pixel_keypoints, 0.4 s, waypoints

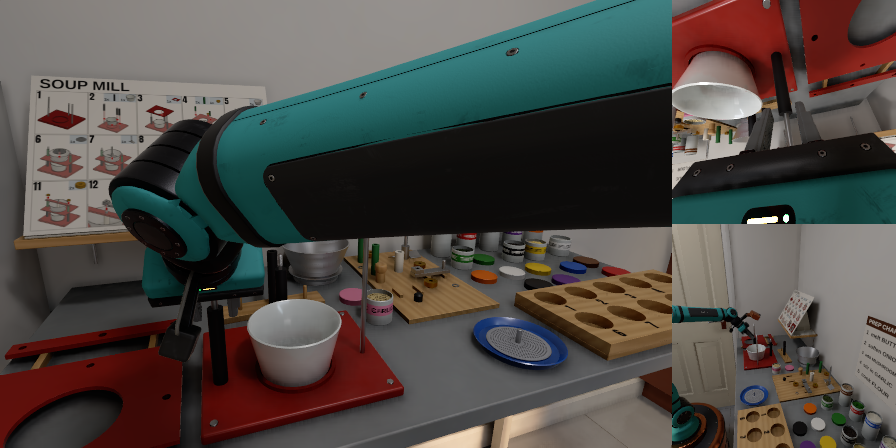R -151 105 448, -19 58 79, -96 6 -27, 32. Base. Camera 353, 1 -97 -26

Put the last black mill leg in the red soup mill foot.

R433483486455565492413569500 B500500500
